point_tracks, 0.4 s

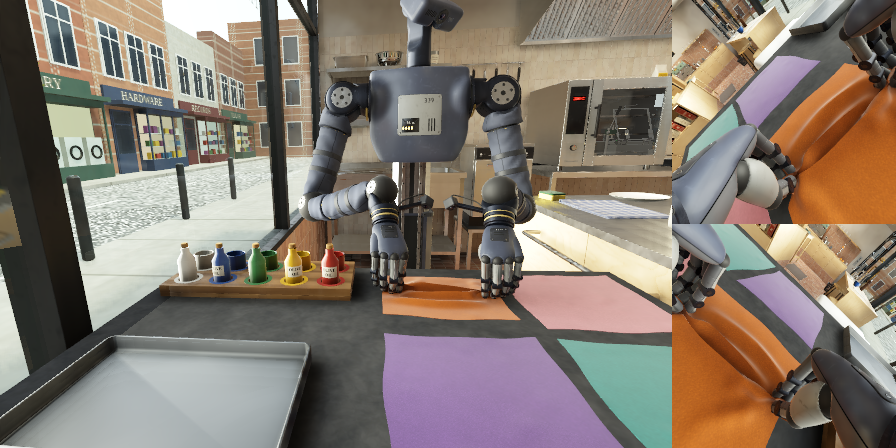R 130 135 750, 2 98 21, 2 21 -98, 1, tips 15 34 126, 21 49 125, 4 51 126, -13 47 121, -28 49 110. L 314 140 718, 1 98 20, 35 -20 92, 0, tips 16 -35 123, 21 -49 125, 4 -48 124, -12 -47 122, -27 -49 109. Base. Camera 325, -2 -97 -23
0: (395.8, 231.3, 0.725)
1: (394.2, 283.6, 0.760)
2: (396.1, 287.3, 0.740)
3: (0.015, 0.034, 0.126)
4: (0.021, 0.049, 0.125)
5: (0.004, 0.051, 0.126)
6: (-0.013, 0.047, 0.121)
7: (-0.028, 0.049, 0.110)
10: (491.7, 234.2, 0.693)
11: (486.9, 288.9, 0.727)
12: (487.4, 292.6, 0.708)
13: (0.016, -0.035, 0.123)
14: (0.021, -0.049, 0.125)
15: (0.004, -0.048, 0.124)
16: (-0.012, -0.047, 0.122)
17: (-0.027, -0.049, 0.109)
base: (0.000, 0.000, 0.000)

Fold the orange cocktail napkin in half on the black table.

0: (395.5, 232.4, 0.725)
1: (393.9, 284.6, 0.760)
2: (395.6, 288.2, 0.741)
3: (0.016, 0.052, 0.121)
4: (0.020, 0.043, 0.123)
5: (0.004, 0.047, 0.124)
10: (491.5, 235.0, 0.693)
11: (486.8, 289.6, 0.727)
12: (487.3, 293.3, 0.708)
13: (0.016, -0.043, 0.121)
14: (0.020, -0.045, 0.123)
15: (0.004, -0.045, 0.123)
